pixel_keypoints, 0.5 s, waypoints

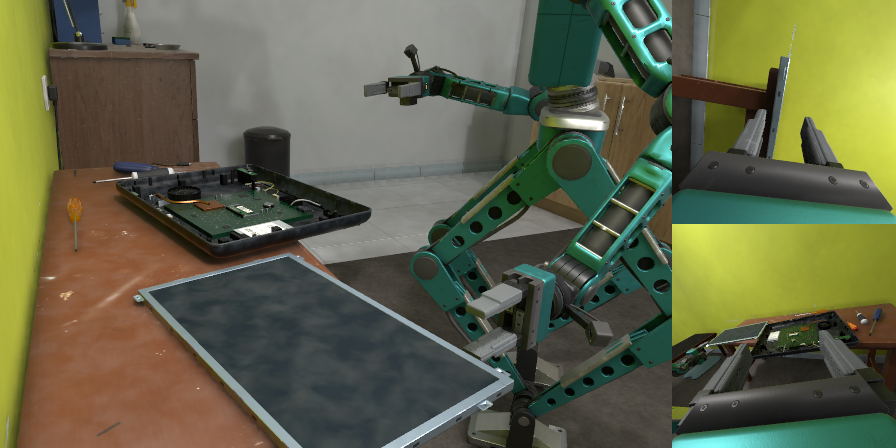R 119 -324 1317, -68 28 -68, -73 -19 66, 94. L 175 131 661, -78 23 -58, -1 -94 -35, 50. Camera 354, 4 -94 -33

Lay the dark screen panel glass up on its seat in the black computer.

R576293500 L694617499640630499637698498
